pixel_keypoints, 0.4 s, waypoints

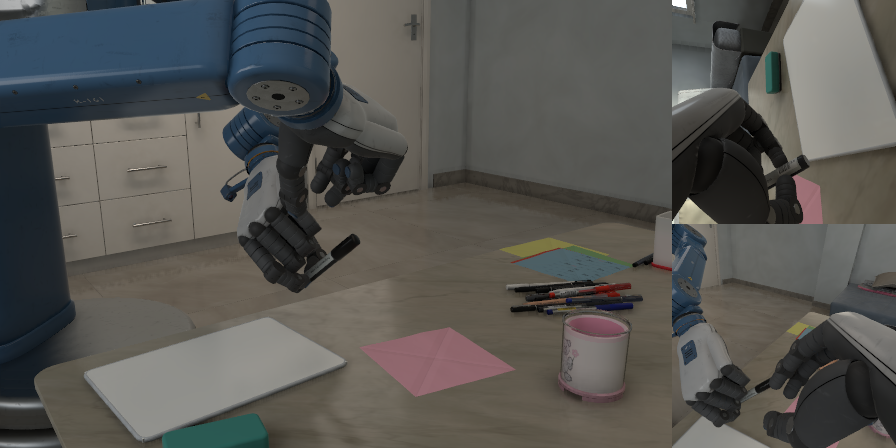R -27 -35 771, -22 68 70, 68 -41 60, 26, tips 21 43 177, 34 90 178, 9 90 178, -14 57 94, -30 55 85. L -31 85 957, 64 77 -1, 35 -29 89, 1, tips 24 -50 154, 26 -81 156, 9 -64 89, -15 -60 80, -31 -59 73. Camera 898, -2 -97 -26

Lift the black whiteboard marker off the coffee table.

R513365525468487521493458527t500500500i500500501m500500500r500500500l500500500 L405496485467581461459589468t501487495i502513493m500500500r500500500l501500500
